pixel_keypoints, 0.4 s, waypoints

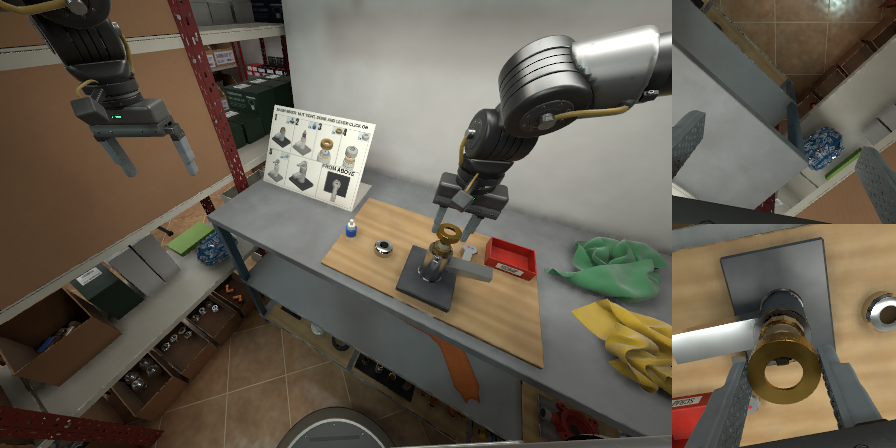R 247 15 487, 0 72 70, -90 -31 32, 48. L -346 -109 446, 0 72 70, -100 3 -3, 110. Base. Camera 541, 0 -72 -70

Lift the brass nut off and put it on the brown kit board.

R625405616617480597594467596 L286318500 B500500500
